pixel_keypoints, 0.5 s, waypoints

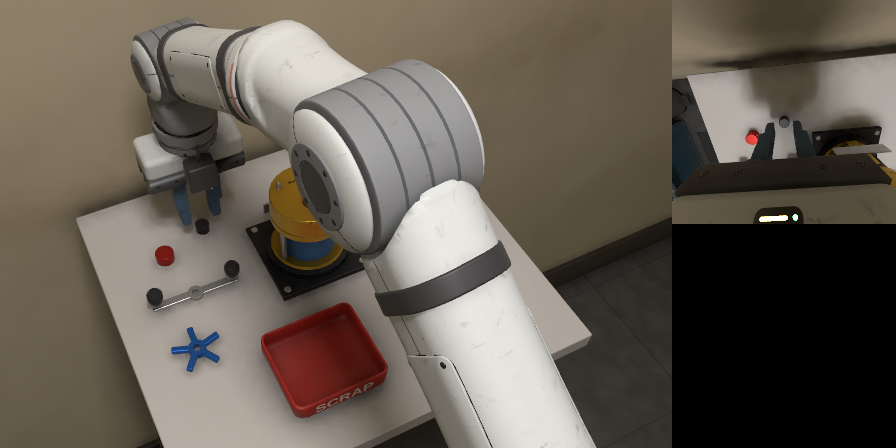R -164 -19 948, -3 63 77, 90 -33 30, 26. Camera 763, 3 -64 -77

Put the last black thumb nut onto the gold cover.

R354393524347505521383487521
